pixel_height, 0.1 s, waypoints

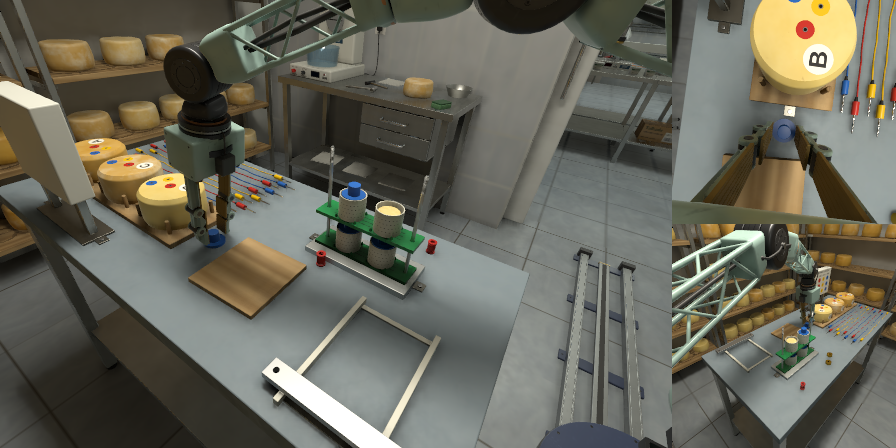R -253 452 625, -12 99 8, 57 0 82, 44. Base. Camera 496, 3 56 83, 100 -6 0

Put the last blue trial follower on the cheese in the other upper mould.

R212227043500500500477 B500500500
